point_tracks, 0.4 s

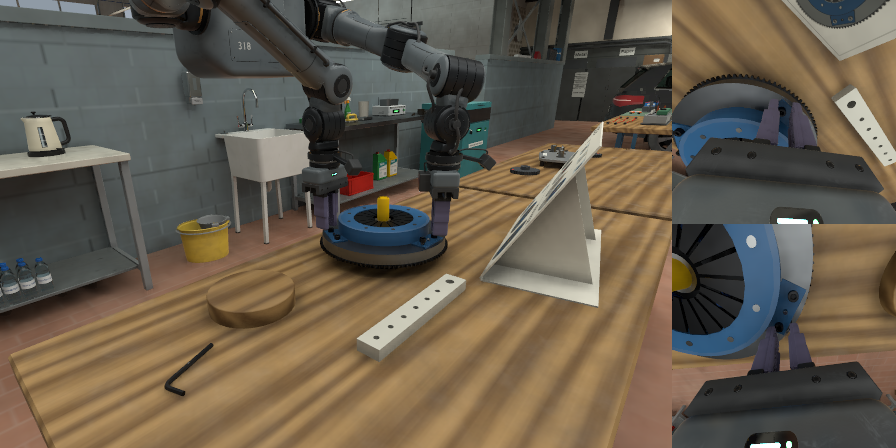R -21 -6 853, 2 94 33, -62 27 -73, 18. L 212 6 805, 2 94 33, -11 33 -94, 18. Base. Camera 1218, -2 -94 -33
0: (323.9, 165.9, 0.813)
1: (331.1, 218.2, 0.867)
2: (319.9, 222.9, 0.839)
10: (442.1, 168.3, 0.765)
11: (439.5, 229.3, 0.787)
12: (436.9, 223.0, 0.823)
base: (0.000, 0.000, 0.000)

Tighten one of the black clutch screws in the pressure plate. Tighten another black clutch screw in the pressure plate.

0: (323.9, 165.9, 0.813)
1: (323.7, 217.8, 0.870)
2: (327.4, 223.3, 0.835)
10: (440.7, 171.1, 0.770)
11: (439.8, 231.5, 0.792)
12: (434.0, 225.3, 0.828)
